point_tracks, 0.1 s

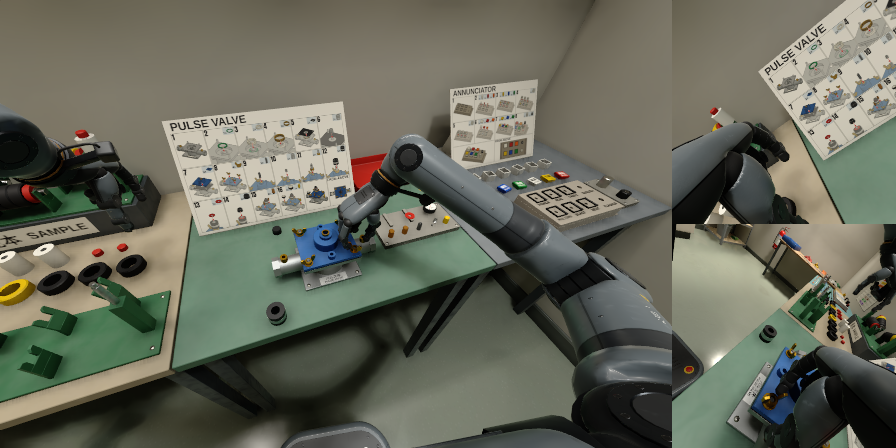R 49 36 566, 0 70 72, -95 23 -22, 20, tips 17 22 124, 26 72 125, 6 44 75, -13 40 66. L -389 -28 452, 0 71 71, 39 65 -65, 46, tips 17 -4 124, 27 -89 125, 6 -44 75, -13 -40 66. Base. Head -8 45. Camera 534, 0 -71 -71
0: (359.4, 198.9, 0.480)
1: (363.3, 236.0, 0.570)
2: (347.8, 240.1, 0.561)
3: (0.017, 0.022, 0.124)
4: (0.026, 0.072, 0.125)
5: (0.006, 0.044, 0.075)
6: (-0.013, 0.040, 0.066)
10: (81.2, 149.3, 0.367)
11: (125.9, 219.2, 0.430)
12: (131.9, 197.7, 0.473)
13: (0.017, -0.004, 0.124)
14: (0.027, -0.089, 0.125)
15: (0.006, -0.044, 0.075)
16: (-0.013, -0.040, 0.066)
base: (0.000, 0.000, 0.000)
head: (-0.139, 0.785)

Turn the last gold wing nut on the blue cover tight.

0: (363.6, 194.6, 0.490)
1: (366.7, 231.7, 0.580)
2: (351.6, 235.6, 0.572)
3: (0.017, 0.021, 0.124)
4: (0.026, 0.071, 0.125)
10: (81.3, 149.3, 0.367)
11: (125.9, 219.2, 0.431)
12: (132.0, 197.7, 0.474)
13: (0.017, -0.003, 0.124)
14: (0.028, -0.089, 0.125)
head: (-0.140, 0.785)
